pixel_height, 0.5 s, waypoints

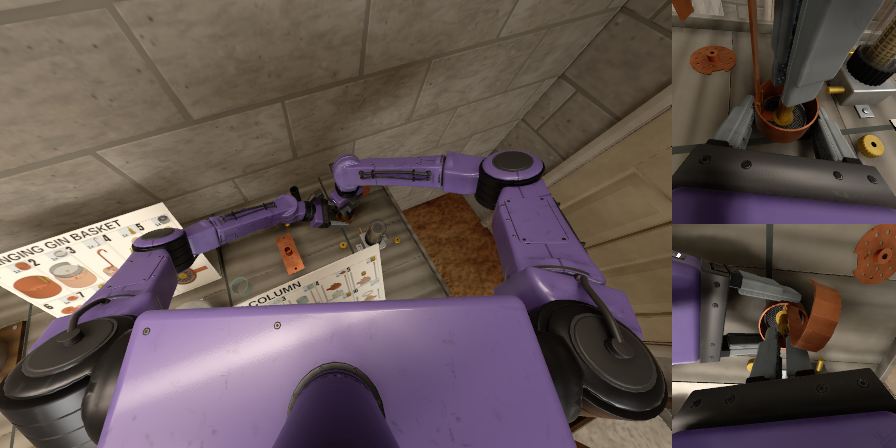R 32 685 367, 0 100 0, 79 0 61, 12. L 24 734 366, 87 47 12, 14 0 -99, 66. Base. Head -2 66. Camera 757, 0 91 41, 100 0 0

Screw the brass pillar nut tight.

R344208072500523500488 L342215023500500500494 B500500500
